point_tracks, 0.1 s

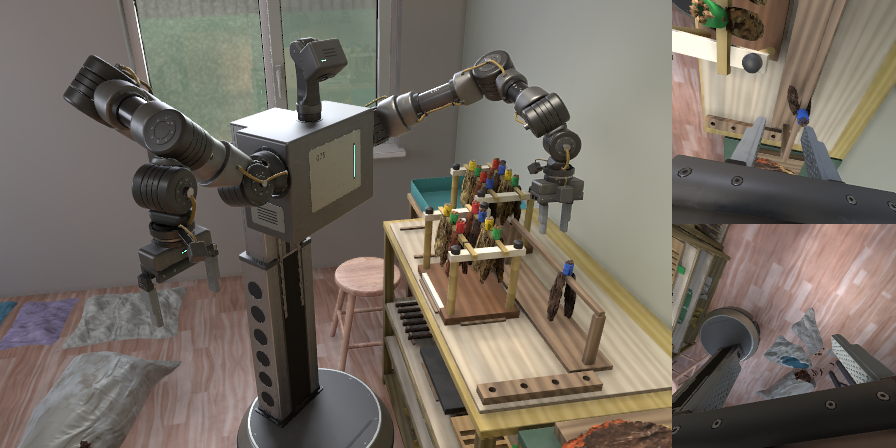R -254 131 913, 3 89 46, -61 38 -70, 110. L 533 9 1319, 4 94 33, 99 -8 11, 44. Camera 931, -3 -89 -46
0: (173.9, 238.1, 0.858)
1: (214.9, 282.5, 0.958)
2: (153.4, 319.3, 0.868)
10: (556.9, 179.3, 1.279)
11: (564.5, 225.6, 1.322)
12: (539.9, 227.7, 1.316)

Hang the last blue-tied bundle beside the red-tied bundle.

0: (174.1, 238.2, 0.858)
1: (215.1, 282.6, 0.958)
2: (153.6, 319.4, 0.867)
10: (571.1, 191.3, 1.282)
11: (581.7, 238.5, 1.313)
12: (557.0, 241.0, 1.307)
